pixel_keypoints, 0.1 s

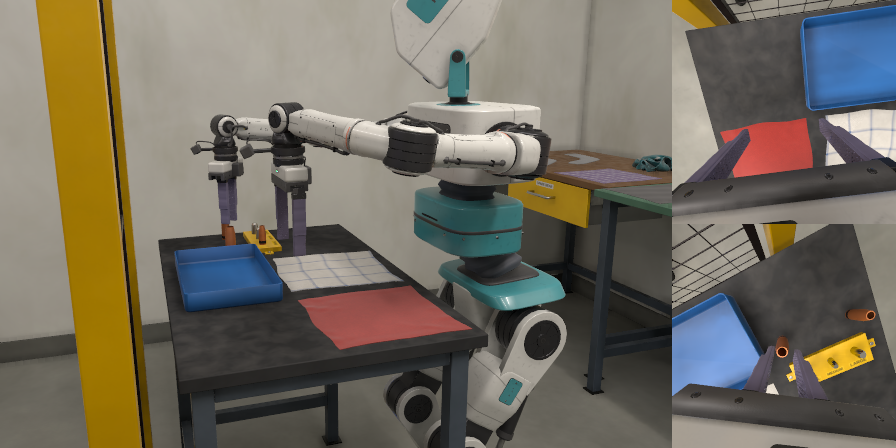R -303 -17 1783, 1 97 24, 28 -23 93, 35. L -96 37 1332, 1 97 24, -32 -22 92, 128. Base. Camera 1313, -1 -97 -24

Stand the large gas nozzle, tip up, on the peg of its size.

R391427500 B500500500
